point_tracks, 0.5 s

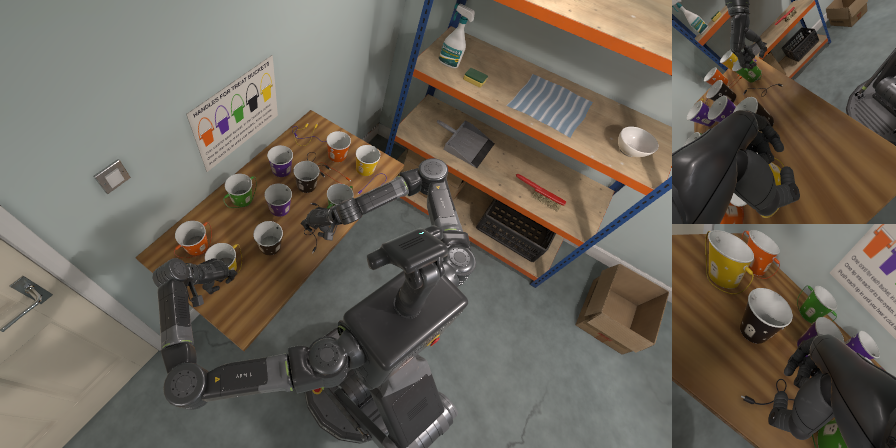R -76 34 1397, -9 55 83, -89 -41 18, 12, tips 17 28 106, 18 66 108, 6 44 74, -10 41 66, -21 40 59. L -367 200 1234, -3 55 84, -78 51 -37, 11, tips 18 -28 106, 17 -66 108, 6 -44 74, -10 -41 66, -21 -40 59. Base. Camera 2143, 7 -52 -85
0: (315.7, 213.7, 1.298)
1: (318.0, 234.2, 1.394)
2: (310.4, 230.6, 1.400)
3: (0.017, 0.028, 0.106)
4: (0.018, 0.066, 0.108)
5: (0.006, 0.044, 0.074)
6: (-0.010, 0.041, 0.066)
7: (-0.021, 0.040, 0.059)
10: (213.3, 268.2, 1.134)
11: (217.6, 287.6, 1.228)
12: (226.1, 282.0, 1.240)
13: (0.018, -0.028, 0.106)
14: (0.017, -0.066, 0.108)
15: (0.006, -0.044, 0.074)
16: (-0.010, -0.041, 0.066)
17: (-0.021, -0.040, 0.059)
base: (0.000, 0.000, 0.000)

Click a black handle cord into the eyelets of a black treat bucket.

0: (314.9, 228.5, 1.382)
1: (317.2, 246.9, 1.478)
2: (309.7, 243.5, 1.484)
10: (213.3, 268.1, 1.134)
11: (217.7, 287.5, 1.229)
12: (226.1, 282.0, 1.240)
13: (0.017, -0.029, 0.106)
15: (0.006, -0.043, 0.073)
17: (-0.022, -0.040, 0.058)
